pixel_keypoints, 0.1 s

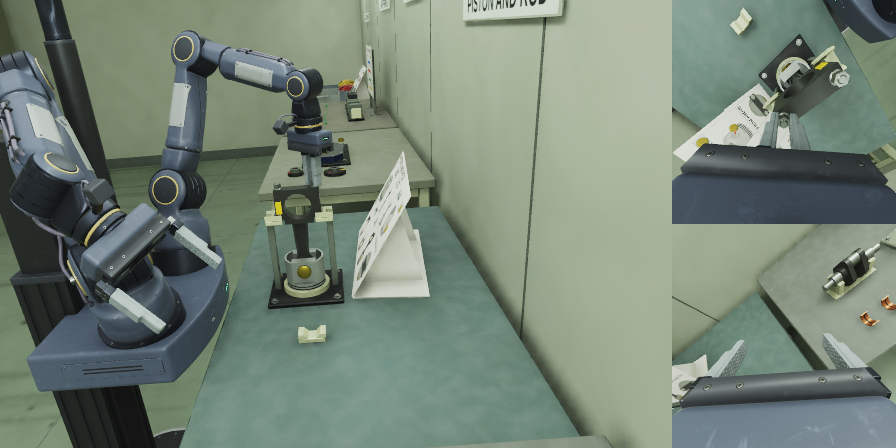R -201 88 647, 79 62 7, -43 61 -66, 110. L -54 -105 1166, 8 93 37, -70 -21 68, 15. Base. Camera 631, -8 -92 -37

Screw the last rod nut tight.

R277514500 L472359501471432504484436497 B500500500
